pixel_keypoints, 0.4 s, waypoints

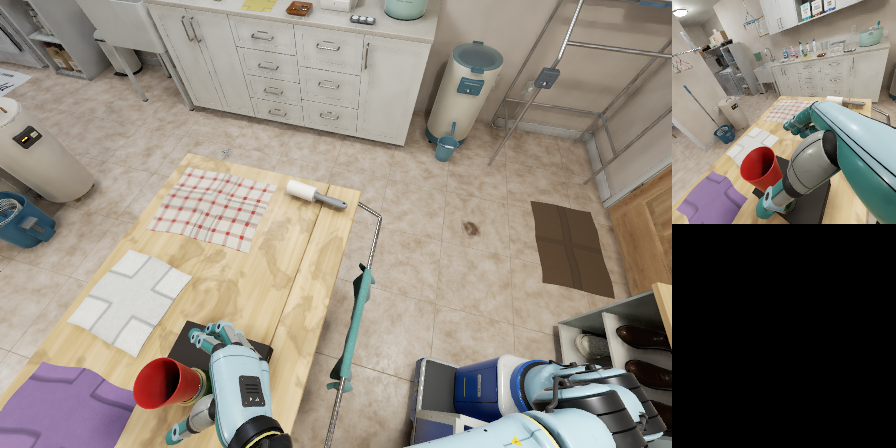R -226 241 438, -77 32 55, 1 -85 52, 114, tips 18 -13 147, 25 122 149, 5 124 149, -15 126 145, -34 123 122. Camera 817, 1 -52 -85

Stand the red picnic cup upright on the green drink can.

R432726376366819388388655405t500500500i500501500m500500500r500500500l500500501
